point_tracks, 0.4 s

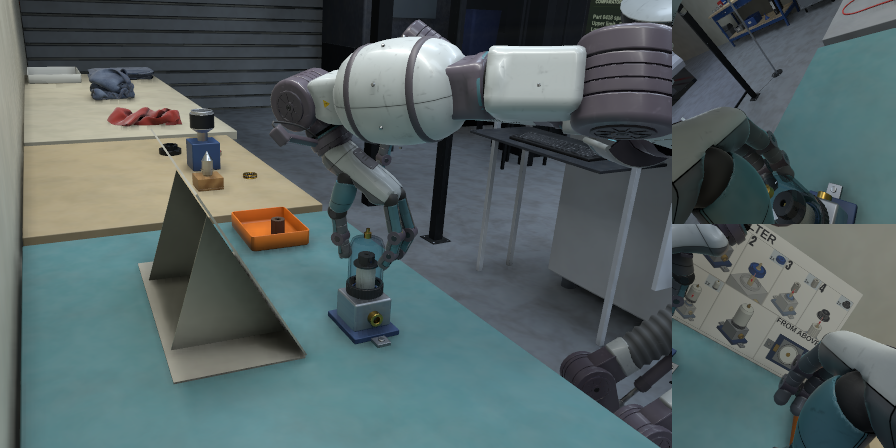R 51 -109 1178, -4 94 34, -95 7 -31, 47, tips 22 25 153, 34 92 155, 9 91 155. L 47 43 949, -4 94 34, -94 -15 30, 47, tips 19 -24 153, 34 -91 154, 9 -91 154. Camera 1293, 4 -94 -34
0: (365.0, 104.4, 1.137)
1: (377.2, 166.1, 1.188)
2: (345.0, 167.5, 1.168)
3: (0.022, 0.025, 0.153)
4: (0.034, 0.092, 0.155)
5: (0.009, 0.091, 0.155)
10: (370.1, 175.9, 0.908)
11: (345.3, 246.9, 0.959)
12: (386.2, 253.9, 0.938)
13: (0.019, -0.024, 0.153)
14: (0.034, -0.091, 0.154)
15: (0.009, -0.091, 0.154)

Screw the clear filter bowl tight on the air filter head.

0: (365.2, 104.3, 1.136)
1: (377.5, 166.0, 1.188)
2: (344.9, 167.4, 1.167)
3: (0.022, 0.024, 0.153)
10: (370.2, 175.4, 0.907)
11: (343.7, 246.4, 0.958)
12: (387.7, 253.8, 0.937)
13: (0.020, -0.021, 0.153)
14: (0.034, -0.093, 0.155)
15: (0.008, -0.093, 0.155)
